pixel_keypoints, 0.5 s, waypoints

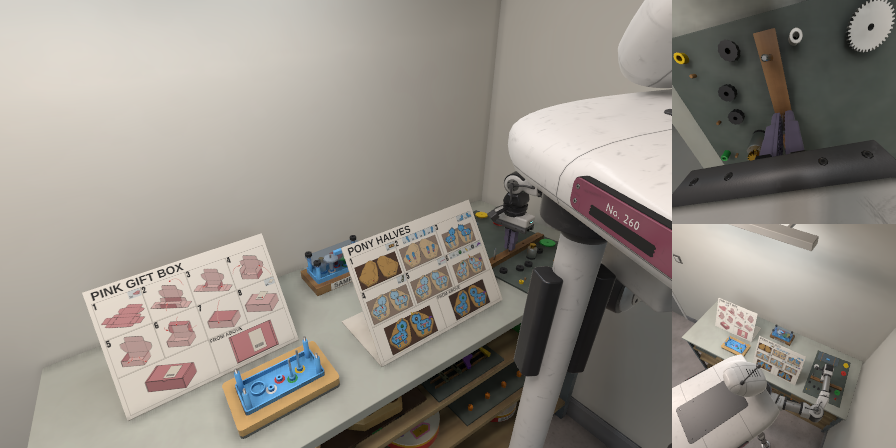R 570 70 1224, 10 88 46, -56 -34 76, 5. Base. Camera 730, -9 -88 -46

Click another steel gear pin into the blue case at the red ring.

R677473492674524495670521489 B500500500
